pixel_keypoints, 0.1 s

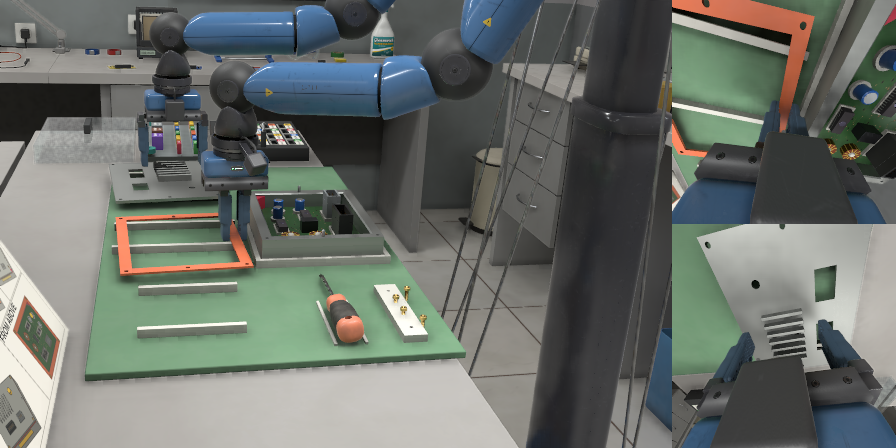R -300 -122 1531, -5 94 34, -96 5 -29, 93. L -158 11 1284, -5 94 34, 96 -4 27, 15. Base. Camera 1342, 5 -94 -34

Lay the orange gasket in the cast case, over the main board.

L398392499404504497391505500 B500500500
